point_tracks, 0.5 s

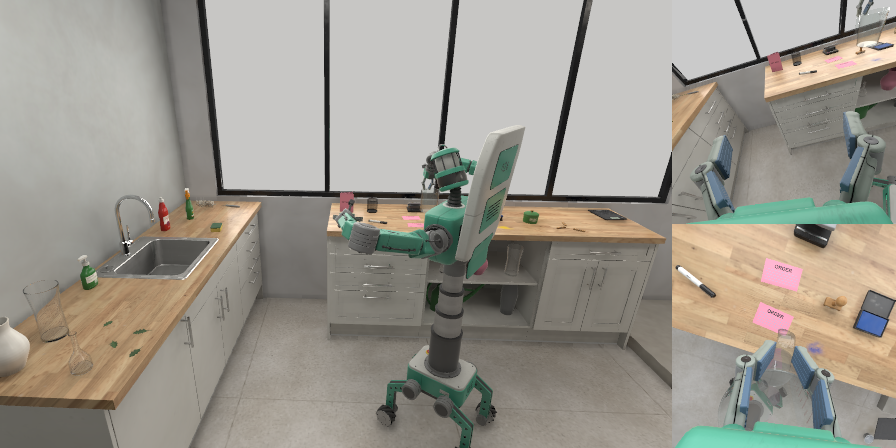R 600 -240 2574, -4 80 60, 100 -2 9, 23. L 60 -30 1963, 8 -4 100, 99 7 -7, 116. Base. Camera 1874, 1 -94 -35
0: (429.2, 170.8, 2.501)
1: (422.7, 186.7, 2.572)
2: (429.0, 186.7, 2.575)
10: (345.7, 217.7, 1.843)
11: (360.4, 218.0, 1.958)
12: (333.5, 216.1, 1.968)
base: (0.000, 0.000, 0.000)

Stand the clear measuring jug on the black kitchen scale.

0: (429.2, 170.7, 2.501)
1: (424.4, 186.7, 2.572)
2: (427.3, 186.6, 2.574)
10: (345.8, 217.7, 1.843)
11: (360.4, 218.1, 1.958)
12: (333.5, 216.1, 1.968)
base: (-0.099, -0.118, -0.026)
